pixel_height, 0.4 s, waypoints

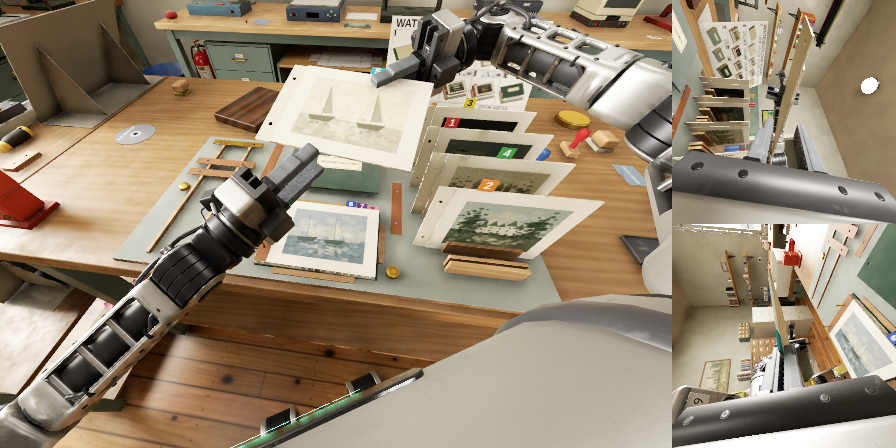R 70 163 411, -89 21 -41, 10 96 28, 3. L -35 212 275, 68 -27 68, -10 -96 -28, 30. Base. Head -20 52. Camera 433, 0 79 62, 100 0 0

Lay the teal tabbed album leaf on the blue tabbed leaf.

R379082271500500500497 L322150228500500500500
